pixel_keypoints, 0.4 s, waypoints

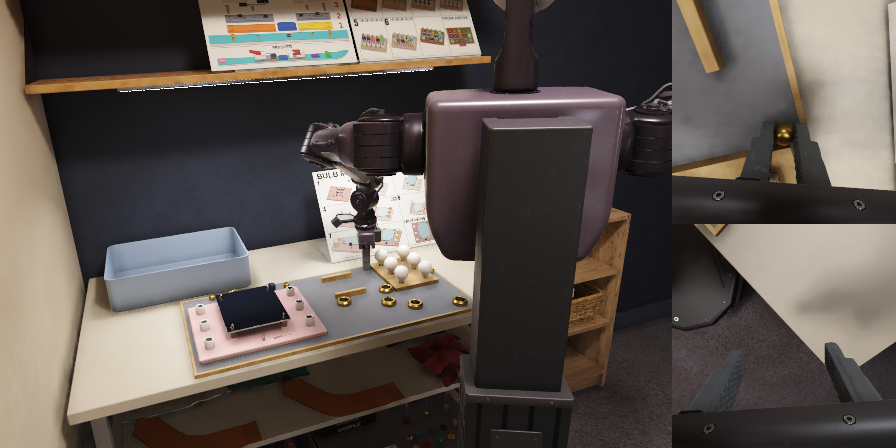R 505 67 1341, 4 94 34, 28 -33 90, 69. L 92 123 1585, 4 94 34, -2 -34 94, 17. Base. Camera 1459, -4 -94 -34

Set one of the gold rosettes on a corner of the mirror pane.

R698471500 L528499498529552493530555503
